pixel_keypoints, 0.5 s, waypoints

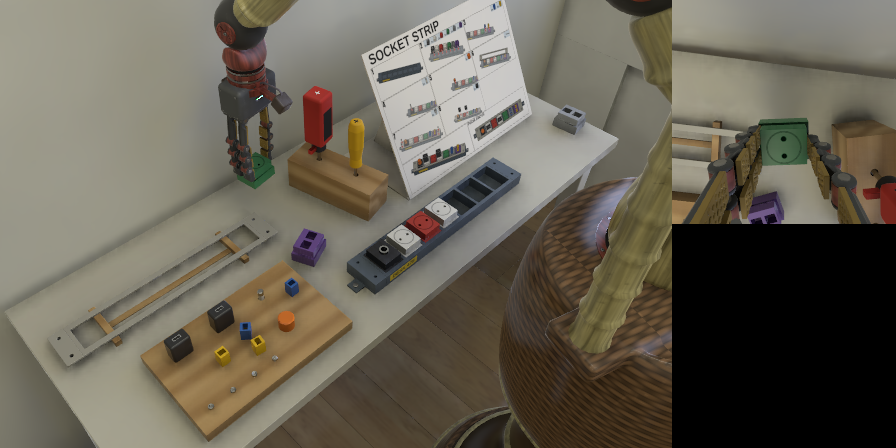R -151 -119 1172, -2 69 73, 61 -57 56, 47. Base. Camera 879, 0 -69 -72

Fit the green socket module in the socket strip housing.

R495389418493487422496451427 B500500500
